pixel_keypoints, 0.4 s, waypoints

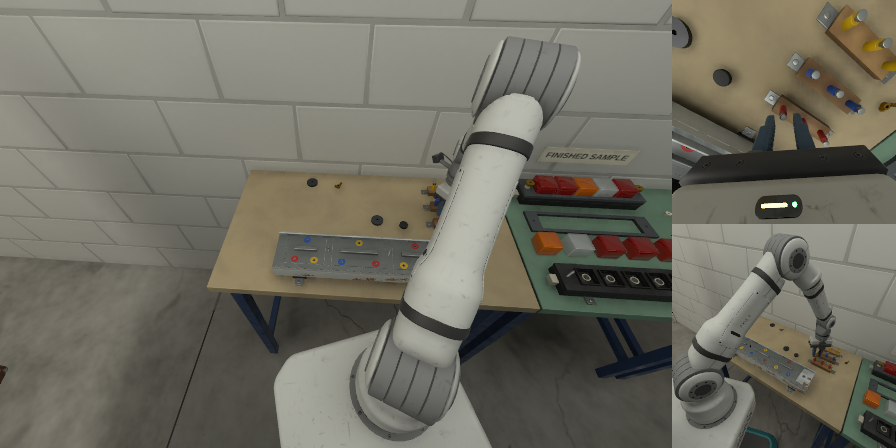R 337 -42 891, 0 62 78, 81 -46 36, 25. Base. Head -15 52. Camera 747, 0 -62 -78

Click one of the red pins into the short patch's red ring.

R615449532 B500500500 E500500
